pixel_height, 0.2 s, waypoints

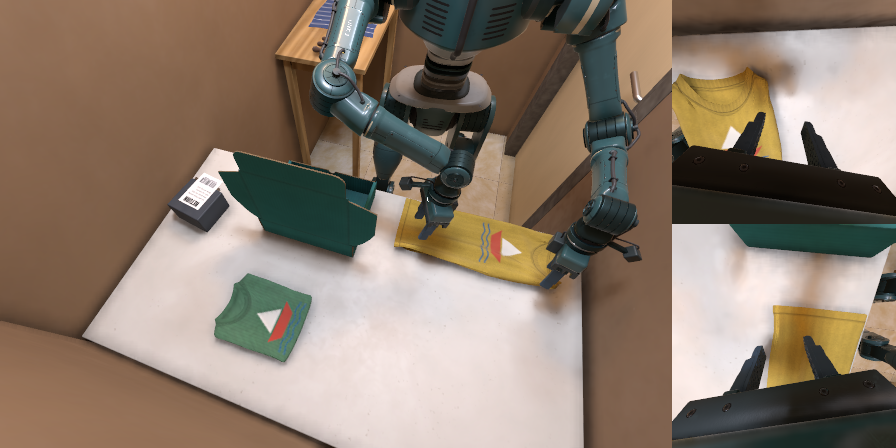R 189 725 401, -17 98 -7, -1 7 100, 54. L 469 728 263, -5 98 -19, -60 -18 -78, 51. Base. Camera 832, -4 87 49, 100 4 0

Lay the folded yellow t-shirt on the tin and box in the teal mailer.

R425220105497484503502 L544272101499514498500 B500500500
